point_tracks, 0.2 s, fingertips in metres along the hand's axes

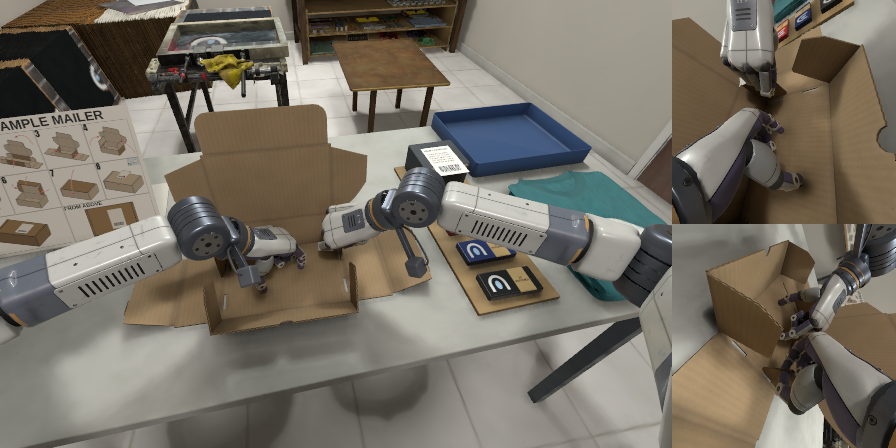R 9 44 666, -8 29 95, -98 13 -12, 0, tips 18 40 105, 19 54 108, 6 45 62, -10 43 56, -22 42 51. L -106 102 649, 0 69 72, -77 46 -44, 49, tips 15 -3 125, 15 -91 125, 6 -44 74, -10 -40 66, -21 -39 60. Base. Head -12 46. Camera 553, 0 -70 -72
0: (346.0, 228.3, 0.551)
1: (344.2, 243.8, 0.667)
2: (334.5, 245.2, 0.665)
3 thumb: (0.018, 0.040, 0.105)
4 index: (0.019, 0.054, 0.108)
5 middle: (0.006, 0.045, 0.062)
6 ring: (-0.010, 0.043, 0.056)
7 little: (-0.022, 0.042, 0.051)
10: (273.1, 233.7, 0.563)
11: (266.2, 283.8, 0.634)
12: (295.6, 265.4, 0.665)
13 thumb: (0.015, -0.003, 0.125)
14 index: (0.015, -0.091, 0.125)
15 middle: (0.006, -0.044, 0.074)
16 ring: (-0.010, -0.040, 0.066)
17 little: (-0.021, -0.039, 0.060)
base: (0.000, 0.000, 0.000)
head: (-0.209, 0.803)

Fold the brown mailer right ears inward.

0: (346.9, 237.2, 0.559)
1: (344.5, 249.5, 0.676)
2: (334.9, 250.8, 0.673)
3 thumb: (0.021, 0.060, 0.092)
4 index: (0.023, 0.035, 0.094)
6 ring: (-0.011, 0.043, 0.055)
7 little: (-0.022, 0.042, 0.050)
10: (272.8, 241.4, 0.578)
11: (269.6, 287.7, 0.652)
12: (291.9, 273.4, 0.676)
13 thumb: (0.018, -0.010, 0.126)
14 index: (0.014, -0.092, 0.125)
16 ring: (-0.010, -0.040, 0.065)
